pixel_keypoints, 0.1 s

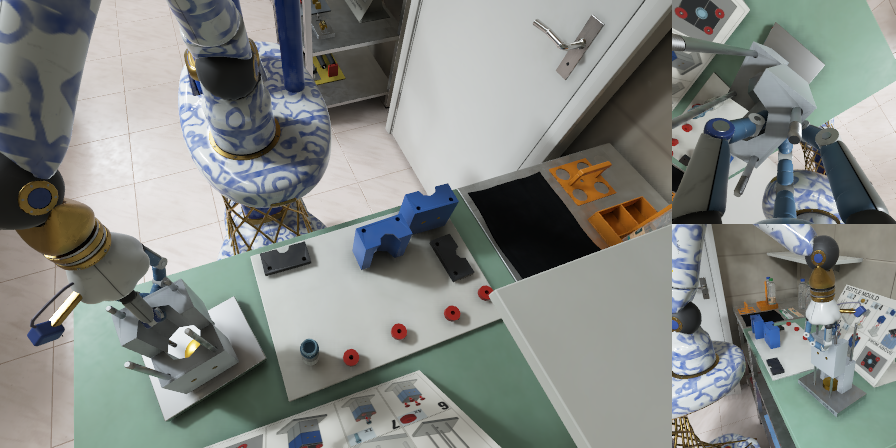R -269 114 520, 7 58 81, -62 -61 49, 12, tips 0 -23 146, 0 8 144, -9 7 142. Base. Camera 1535, 3 -50 -87

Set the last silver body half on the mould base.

R273545565324631527316606539t500529484i475478473m523485482 B500500500
